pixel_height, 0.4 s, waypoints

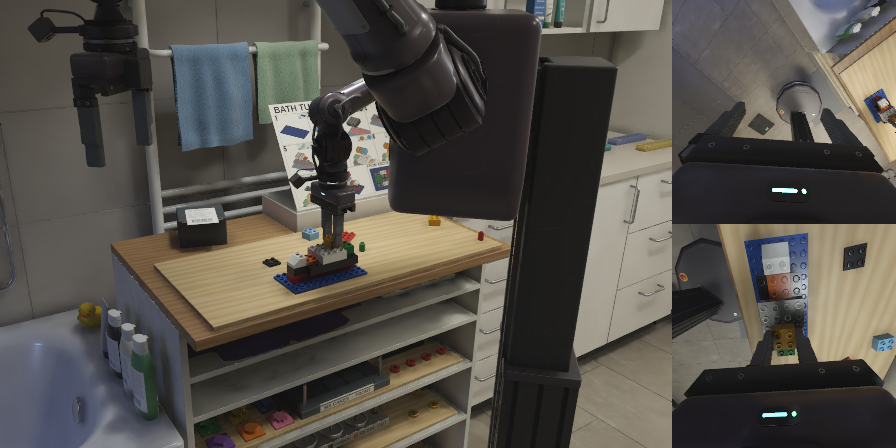R -1 518 1309, 1 100 0, -56 1 83, 30. L -278 194 805, 0 100 0, 21 0 98, 110. Base. Camera 618, 0 35 94, 100 -1 0

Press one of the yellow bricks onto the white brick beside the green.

R330238097500500500470 L121145424 B500500500
